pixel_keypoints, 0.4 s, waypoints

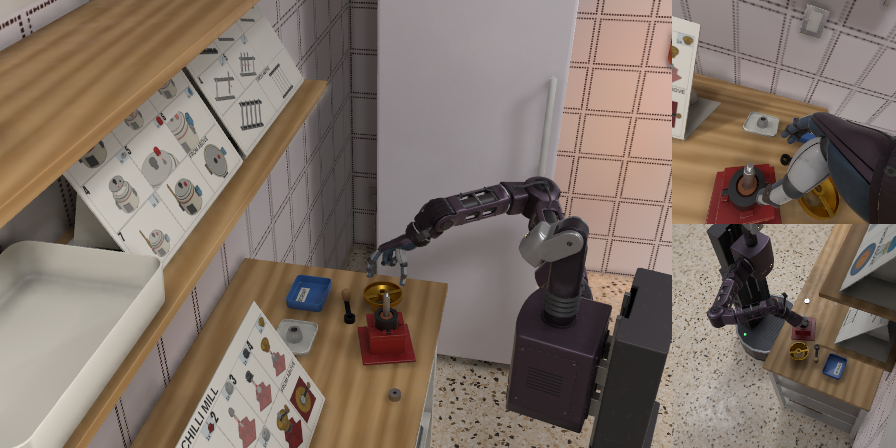R 121 128 1849, -17 97 16, -89 -22 40, 70, tips 13 -2 104, 20 81 105, 6 81 105, -8 34 55, -18 33 50. Base. Camera 1281, -3 -85 -53

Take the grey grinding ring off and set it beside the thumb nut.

R558512486569592483530579482t500499500i500500500m500500500r500500499l500500500 B500500500
